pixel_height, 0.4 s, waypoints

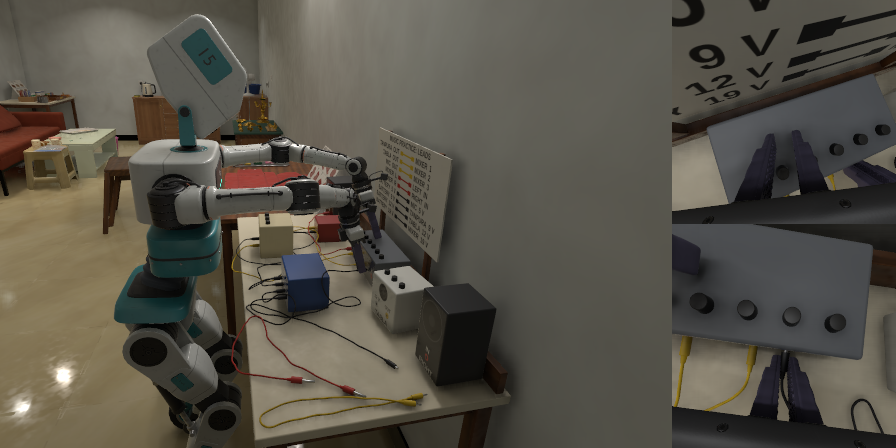R 111 646 1262, 26 96 5, 23 -1 -97, 11. L 173 577 1396, 34 92 -19, 2 -21 -98, 23. Base. Camera 696, 1 36 93, 100 -4 0

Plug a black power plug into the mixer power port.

R364266050501500500490 L375237105499502502501 B500500500
